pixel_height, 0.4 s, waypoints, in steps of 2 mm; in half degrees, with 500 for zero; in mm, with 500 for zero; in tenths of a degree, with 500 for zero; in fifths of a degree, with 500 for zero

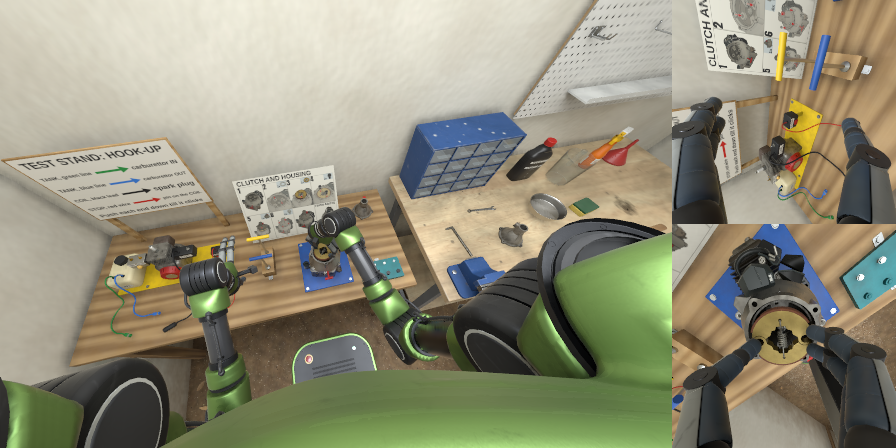R -47 773 368, 4 100 -3, 92 -5 -39, 50, tips 0 -34 145, 12 32 146, -12 33 147. L -327 687 285, -21 64 74, 18 76 -62, 126, tips 0 75 145, 12 -74 147, -12 -74 147. Base. Head -12 58. Camera 1763, 0 85 53, 100 0 0

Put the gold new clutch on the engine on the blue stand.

R323250488500500499485t500517495i500488497m500487497 L235259539 B500500500
